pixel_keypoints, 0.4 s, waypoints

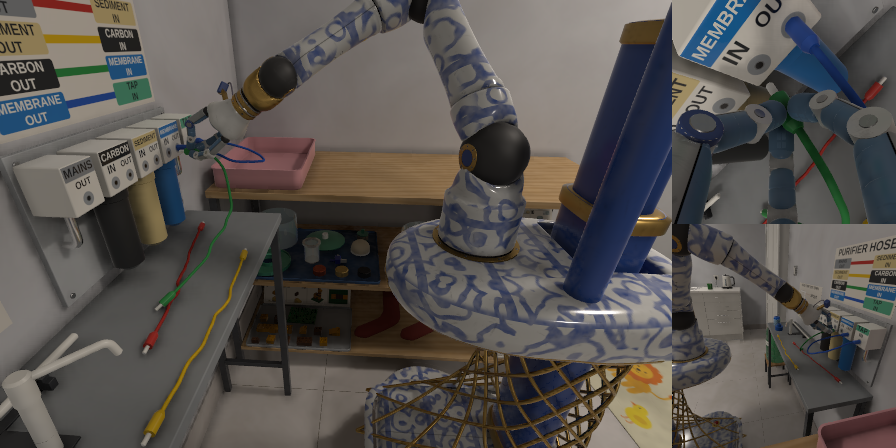R -313 -168 768, -80 46 38, 60 61 52, 6, tips 0 -7 144, 12 5 146, -12 5 146. Base. Camera 1226, 1 -89 -46

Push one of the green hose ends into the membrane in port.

R394339505353381506361390502t500504498i480496489m520495489 B500500500
